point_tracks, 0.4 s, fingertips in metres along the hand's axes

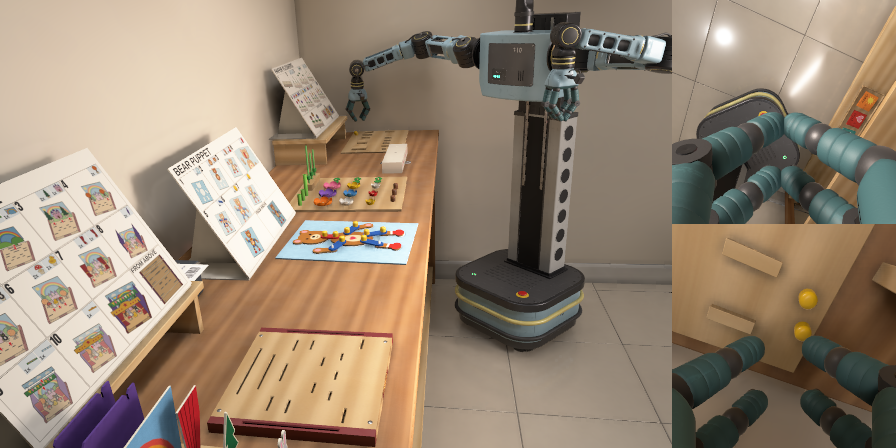R 102 -492 2545, 5 89 46, -97 15 -19, 21, tips 19 -19 131, 19 18 131, -19 18 131, -19 -18 131. L 645 -313 1598, 7 93 37, -98 14 -16, 0, tips 19 7 130, 19 -6 131, -19 -8 131, -19 5 131. Base. Camera 1343, -7 -93 -37
0: (356.5, 90.1, 2.490)
1: (361.5, 115.6, 2.549)
2: (353.0, 116.6, 2.541)
3 thumb: (0.019, -0.019, 0.131)
4 index: (0.019, 0.018, 0.131)
5 middle: (-0.019, 0.018, 0.131)
6 ring: (-0.019, -0.018, 0.131)
10: (561.6, 71.9, 1.553)
11: (555.2, 114.9, 1.596)
12: (561.5, 114.2, 1.599)
13 thumb: (0.019, 0.007, 0.130)
14 index: (0.019, -0.006, 0.131)
15 middle: (-0.019, -0.008, 0.131)
16 ring: (-0.019, 0.005, 0.131)
base: (0.000, 0.000, 0.000)

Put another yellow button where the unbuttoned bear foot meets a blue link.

0: (356.3, 97.2, 2.509)
1: (361.2, 122.3, 2.569)
2: (352.8, 123.3, 2.562)
3 thumb: (0.019, -0.018, 0.131)
10: (561.7, 71.9, 1.553)
11: (555.2, 115.0, 1.596)
12: (561.5, 114.2, 1.599)
13 thumb: (0.019, 0.005, 0.130)
14 index: (0.019, -0.003, 0.129)
15 middle: (-0.019, -0.005, 0.129)
16 ring: (-0.019, 0.001, 0.128)
